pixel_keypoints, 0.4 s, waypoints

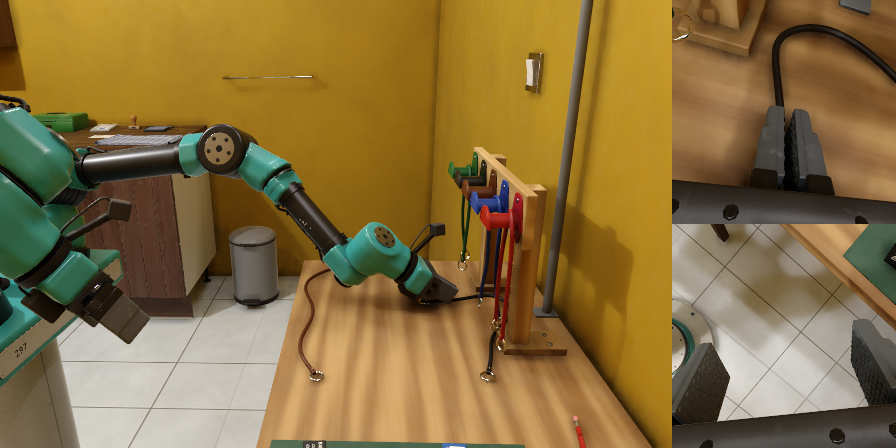R -278 116 653, 49 68 55, 72 5 -70, 94. L 231 141 1082, 83 50 24, 8 33 -94, 5. Camera 514, -1 -94 -33

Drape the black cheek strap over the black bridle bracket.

R201545501260626501298649501 L552555502599599504597594499
